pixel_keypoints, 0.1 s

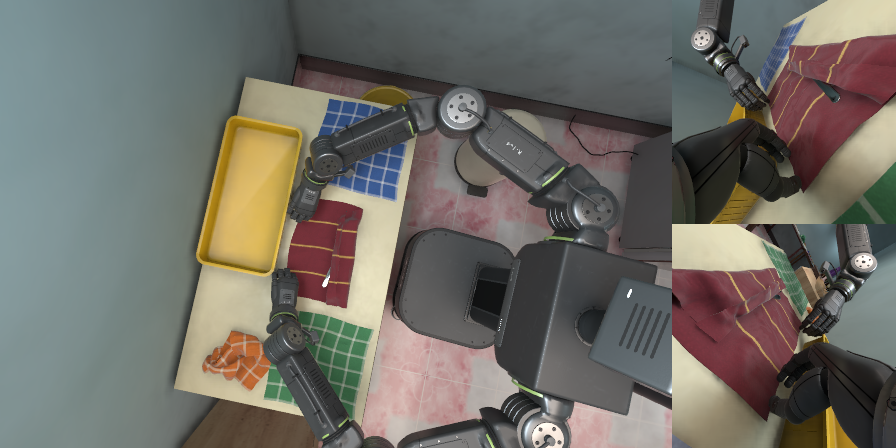R -85 -46 984, -31 5 95, -22 97 -12, 20, tips 13 26 103, 18 58 104, 3 59 104, -11 61 102, -23 62 92. L -131 160 966, -30 -2 96, -19 98 -4, 26, tips 13 -21 104, 18 -60 105, 4 -60 106, -10 -61 102, -23 -63 92. Base. Camera 995, 0 -8 -100

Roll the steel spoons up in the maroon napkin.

R478465508469460508464485507t500493502i500502500m500501500r500500500l500500500 L457605509447606508451576508t500502500i500500500m500500500r500500500l500500500 B500500500
